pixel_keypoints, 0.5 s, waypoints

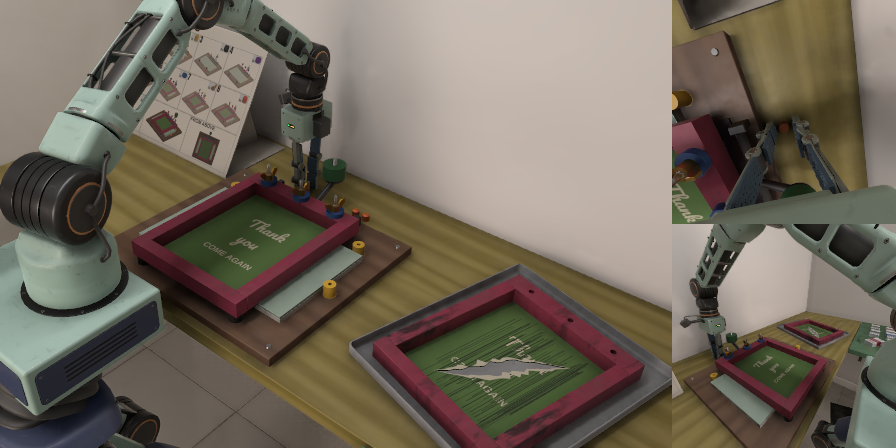R -64 -90 1540, -3 83 56, 63 -42 65, 28. Base. Camera 1621, 3 -83 -56

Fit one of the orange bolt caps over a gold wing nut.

R470363500465441505474434496 B500500500
